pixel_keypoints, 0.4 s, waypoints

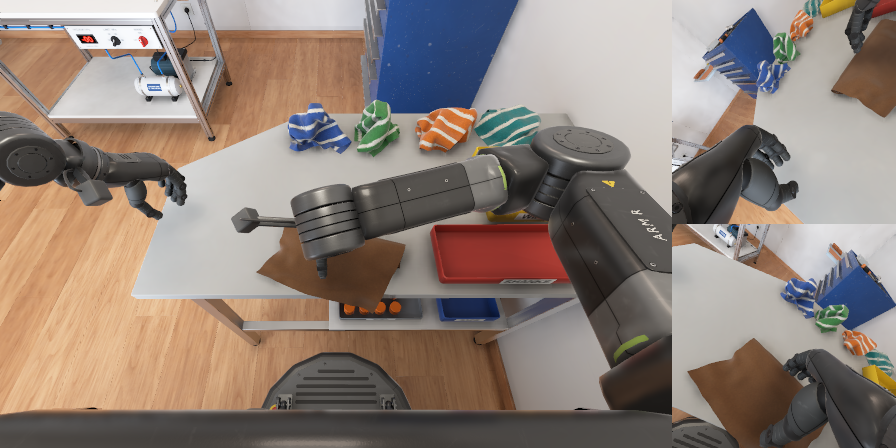R -20 41 540, -1 64 77, 6 -77 64, 88, tips 15 -5 125, 21 98 125, 4 98 125, -13 98 122, -27 95 107. L -319 -34 560, -5 59 81, -57 64 -51, 29, tips 15 -25 125, 21 -69 125, 4 -69 126, -13 -69 122, -28 -72 109. Base. Head 0 55. Camera 554, 0 -53 -85

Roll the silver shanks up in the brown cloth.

R496455511491557526500485511t500500500i500500500m500501500r500500500l499503498 L301398500319485497343459502t500500500i500501500m500500500r500500500l500501500 B500500500 E500500
